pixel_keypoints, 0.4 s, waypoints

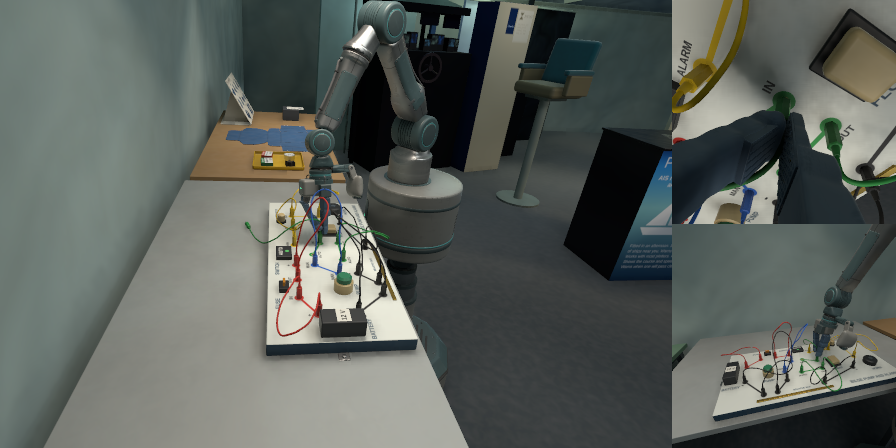R -41 16 1220, 2 98 20, 93 -9 36, 2. Base. Camera 629, 7 -90 -44

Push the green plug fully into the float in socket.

R484451504483513506488512503 B500500500
